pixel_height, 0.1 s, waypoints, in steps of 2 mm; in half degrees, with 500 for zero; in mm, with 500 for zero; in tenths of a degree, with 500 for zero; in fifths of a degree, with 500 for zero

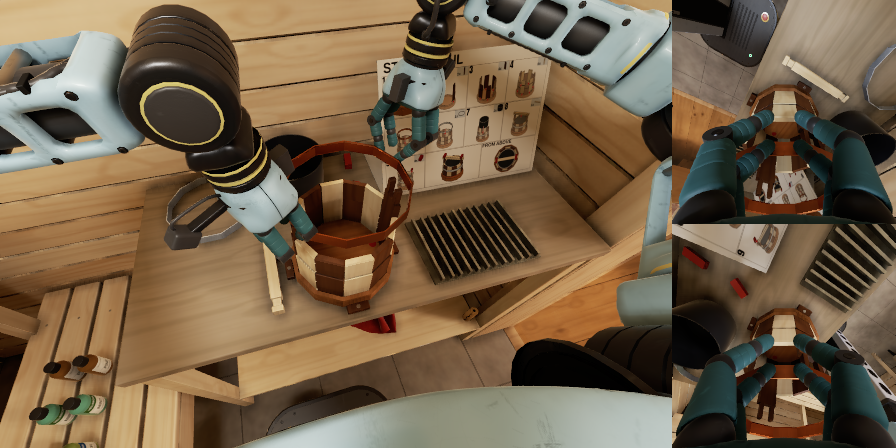R 101 315 385, -12 99 -12, 71 0 -71, 19, tips 18 -18 131, 19 18 131, -19 19 131, -19 -17 132. L -73 315 209, 11 99 11, -71 0 71, 20, tips 19 19 131, 19 -18 131, -19 -18 131, -19 19 131. Base. Head -15 54. Camera 1363, 0 81 58, 100 0 0

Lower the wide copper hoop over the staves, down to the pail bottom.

R390168499499500501501i500500500m500503500r500496500 L286252499501501500501t500499500i500500501m500496502r500503500 B500500500 E505499
